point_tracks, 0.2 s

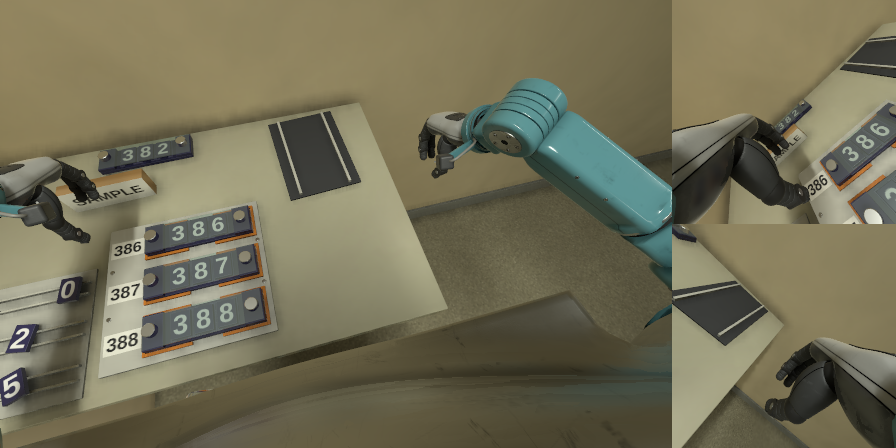R 181 -117 584, 0 48 88, -26 -85 46, 30, tips 15 24 124, 21 69 126, 4 69 125. L -378 -15 462, 0 47 88, 26 85 -46, 60, tips 16 -9 125, 21 -84 126, 4 -85 125. Base. Camera 556, 0 -47 -88
0: (451.4, 111.0, 0.479)
1: (436.0, 171.5, 0.573)
2: (425.5, 151.6, 0.596)
3: (0.015, 0.024, 0.124)
4: (0.021, 0.069, 0.126)
5: (0.004, 0.069, 0.125)
10: (7.7, 160.6, 0.356)
11: (79.4, 236.1, 0.443)
12: (85.8, 191.3, 0.480)
13: (0.016, -0.009, 0.125)
14: (0.021, -0.084, 0.126)
15: (0.004, -0.085, 0.125)
base: (0.000, 0.000, 0.000)

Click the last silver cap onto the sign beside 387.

0: (451.3, 111.2, 0.479)
1: (436.0, 171.8, 0.573)
2: (425.4, 151.7, 0.596)
3: (0.015, 0.025, 0.124)
5: (0.004, 0.070, 0.125)
10: (7.0, 159.8, 0.356)
11: (78.8, 235.4, 0.444)
12: (85.2, 190.5, 0.480)
14: (0.021, -0.085, 0.126)
